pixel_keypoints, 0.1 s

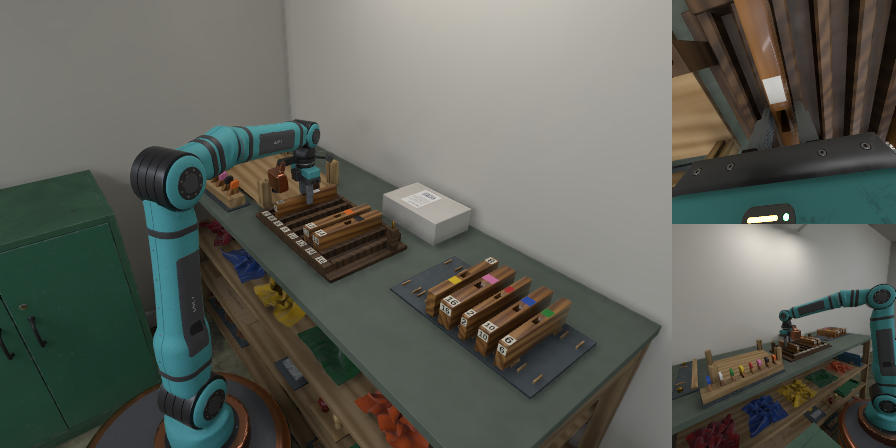R -99 -87 1478, 0 86 51, 58 41 -70, 28. Base. Camera 1610, -1 -86 -51

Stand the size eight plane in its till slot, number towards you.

R468406495466451496474459496 B500500500
